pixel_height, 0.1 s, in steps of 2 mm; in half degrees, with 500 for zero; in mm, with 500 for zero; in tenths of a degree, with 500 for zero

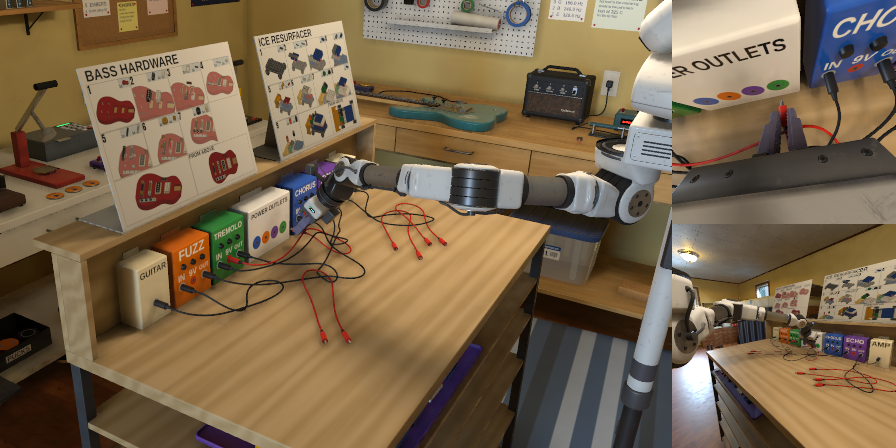R -67 695 1596, -54 78 31, 49 -1 87, 11. Base. Camera 1600, 1 39 92, 100 -3 0

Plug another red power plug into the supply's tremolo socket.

R299227453500500500495 B500500500
